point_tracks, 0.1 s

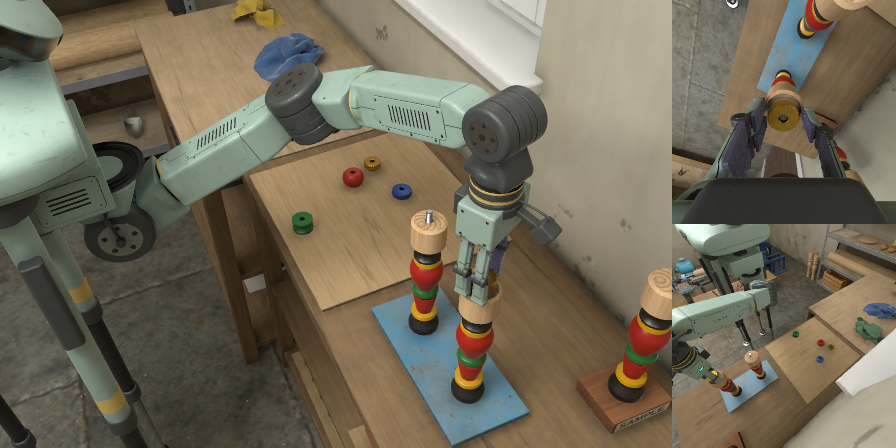R 199 70 880, 6 73 68, 67 -54 51, 46. Base. Camera 953, -6 -73 -68
0: (491.7, 208.8, 0.798)
1: (469.0, 289.5, 0.863)
2: (496.2, 260.8, 0.897)
base: (0.000, 0.000, 0.000)

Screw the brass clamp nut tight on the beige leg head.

0: (491.9, 208.4, 0.799)
1: (480.5, 293.3, 0.857)
2: (485.0, 257.4, 0.904)
